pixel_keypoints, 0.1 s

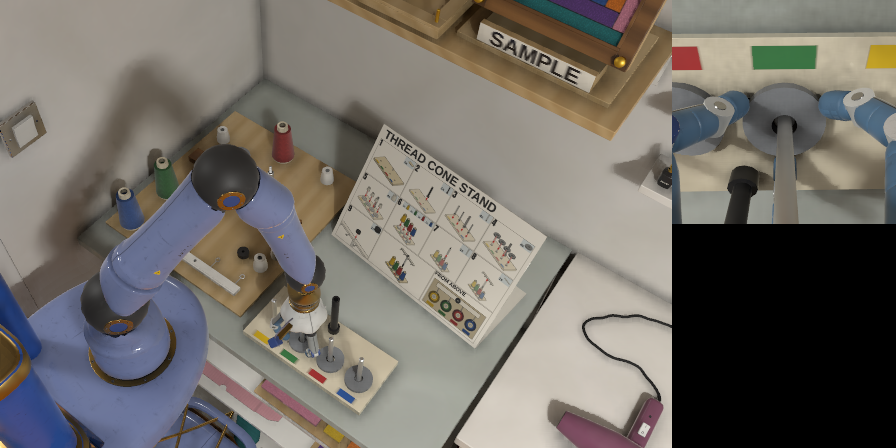R -69 235 1568, -5 59 81, -40 -75 52, 53, tips 0 -35 146, 30 17 146, -29 17 146. Base. Camera 1439, 4 -59 -80

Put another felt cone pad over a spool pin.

R467625501472685503461651498t500505499i493497498m505496499 B500500500
